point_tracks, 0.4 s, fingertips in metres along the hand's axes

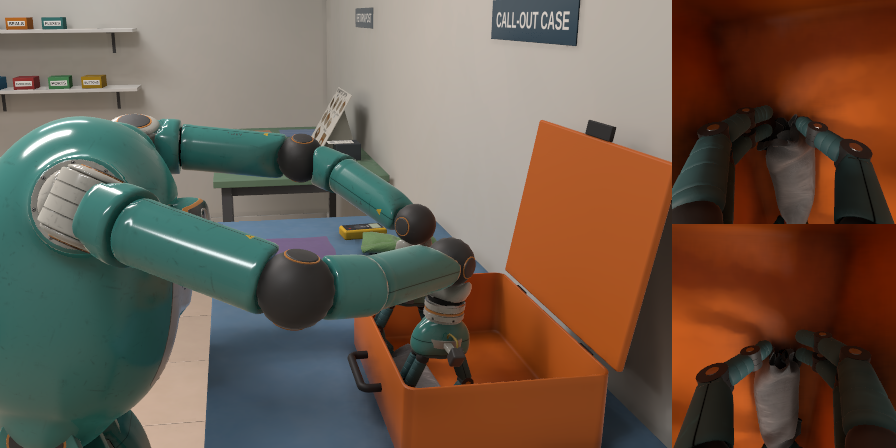R 149 281 1147, -8 96 25, -97 -2 -24, 26, tips 0 -22 146, 12 21 146, -12 21 147. L 119 226 1356, -8 96 25, 100 8 3, 25, tips 0 22 145, 12 -20 146, -12 -21 147. Base. Camera 1419, -1 -96 -27
0: (440.1, 333.1, 1.116)
1: (445.2, 404.5, 1.152)
2: (417.4, 405.7, 1.141)
3 thumb: (0.000, -0.022, 0.146)
4 index: (0.012, 0.021, 0.146)
5 middle: (-0.012, 0.021, 0.147)
10: (407.3, 285.0, 1.326)
11: (412.7, 347.9, 1.357)
12: (388.0, 346.1, 1.355)
13 thumb: (0.000, 0.022, 0.145)
14 index: (0.012, -0.020, 0.146)
15 middle: (-0.012, -0.021, 0.147)
base: (0.000, 0.000, 0.000)

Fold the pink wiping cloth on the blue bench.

0: (442.4, 327.5, 1.108)
1: (447.6, 399.6, 1.144)
2: (419.2, 400.7, 1.133)
10: (407.4, 277.4, 1.327)
11: (412.9, 340.4, 1.358)
12: (388.2, 338.9, 1.356)
13 thumb: (0.000, 0.023, 0.145)
15 middle: (-0.012, -0.021, 0.146)
